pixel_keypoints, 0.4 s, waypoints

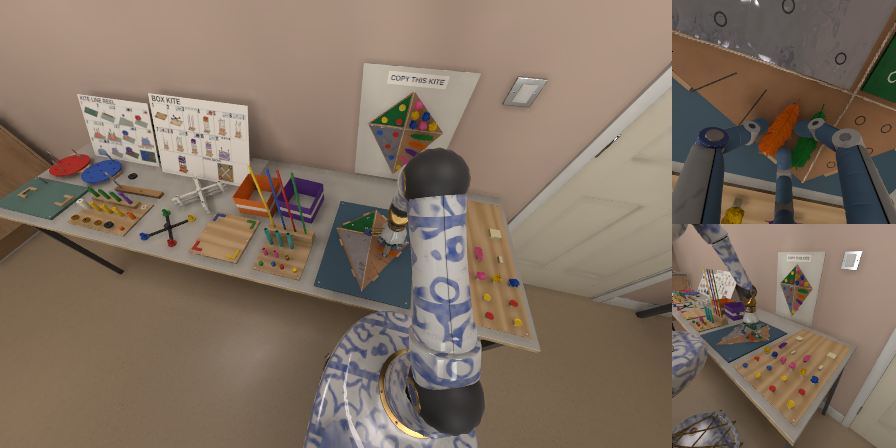R 201 93 866, 0 60 80, 44 -72 54, 34, tips 0 -29 147, 20 11 146, -20 12 146. Base. Camera 1519, 0 -60 -80

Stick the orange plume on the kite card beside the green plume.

R557507495547544492553525500t500501499i504502500m497501500 B500500500
